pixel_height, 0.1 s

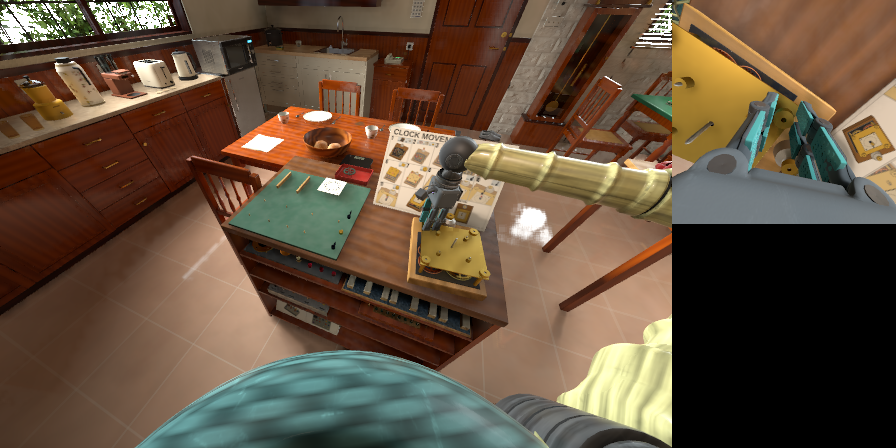R 301 505 507, 0 100 0, -2 0 100, 28. Base. Camera 609, 0 71 70, 100 0 0

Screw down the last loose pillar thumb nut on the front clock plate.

R429220104500463500500 B500500500
